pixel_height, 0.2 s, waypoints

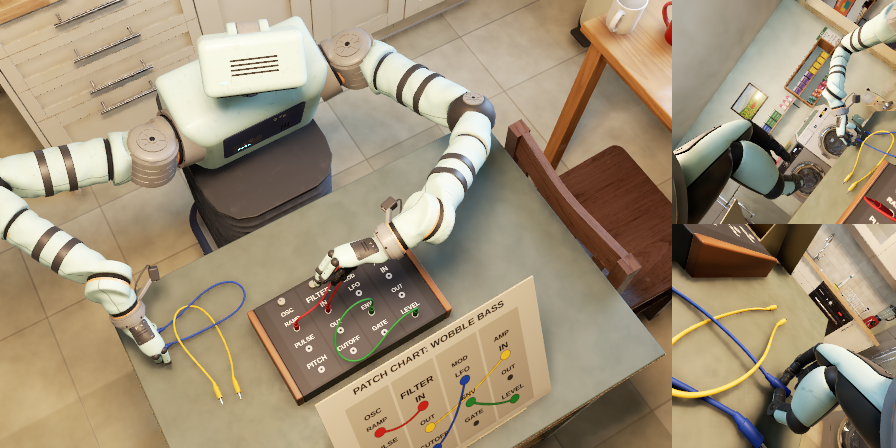R -369 1401 422, 0 100 0, 53 0 -85, 0, tips 15 29 90, 16 47 92, 6 37 54. L -37 1168 474, -49 81 -32, 76 58 30, 12, tips 13 -22 105, 13 -56 106, 5 -37 62. Base. Camera 1414, -2 89 45, 100 2 0

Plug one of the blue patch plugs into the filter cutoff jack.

R160350019t501506498i501494497m500501499 L327280245500500500501t499500500i500500500m500500499 B500500500
